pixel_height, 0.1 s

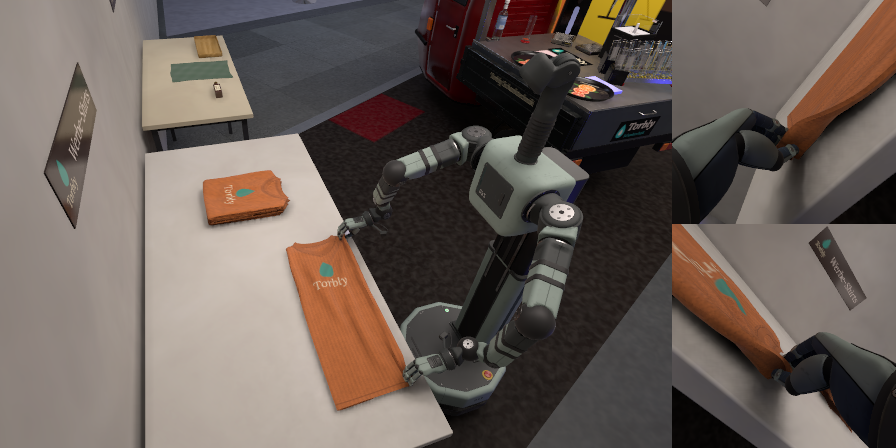R 86 1172 1173, -50 85 -17, -81 -52 -26, 0, tips 13 38 102, 14 50 105, 3 48 104, -10 43 102. L 280 1171 583, -50 85 -16, 81 52 27, 0, tips 15 -36 103, 20 -49 106, 3 -48 105, -11 -44 103. Base. Camera 1196, 3 68 73, 100 -5 0

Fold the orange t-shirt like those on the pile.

R342237024500500500506t500488503i503503500m501506501r500510500 L408375025500500500504t497509502i498497500m500495501r501493499 B500500500
